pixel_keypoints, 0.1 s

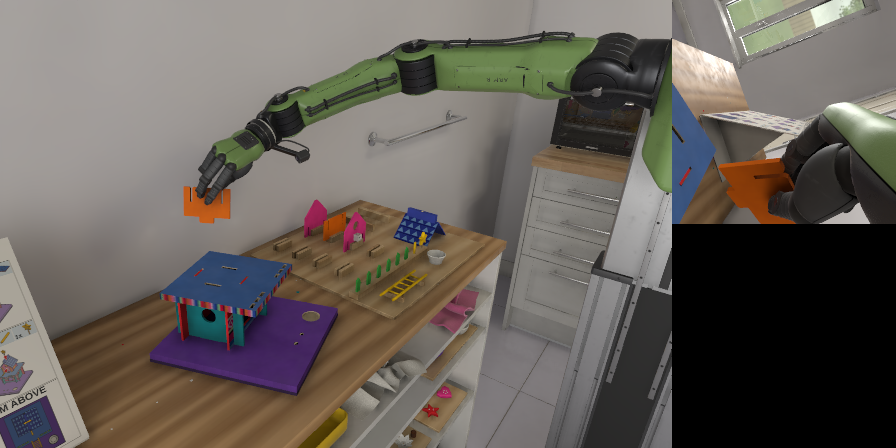R -235 -54 900, -65 74 16, -18 6 -98, 0, tips 14 39 125, 24 52 126, 6 54 126, -10 43 55. Base. Camera 1439, 3 -92 -39

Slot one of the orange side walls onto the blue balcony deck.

R415409464379481482374483483t501511496i498493497m499494497r500500500 B500500500
